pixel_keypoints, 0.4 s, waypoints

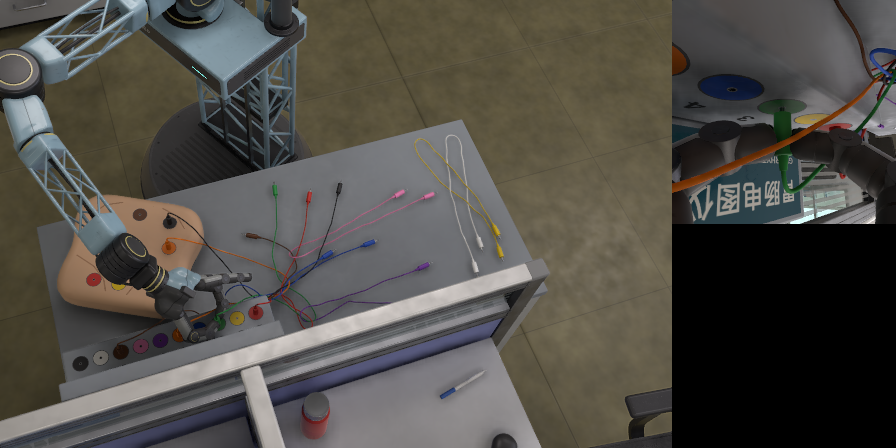R -264 220 1787, 65 53 54, 36 -84 39, 6, tips 0 -16 157, 30 112 167, 0 13 158, -30 113 167. Base. Camera 1811, 6 -48 -88

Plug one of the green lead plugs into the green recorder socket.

R345608507382650508386639506t500518489i500487508m500474483r500487508 B500500500
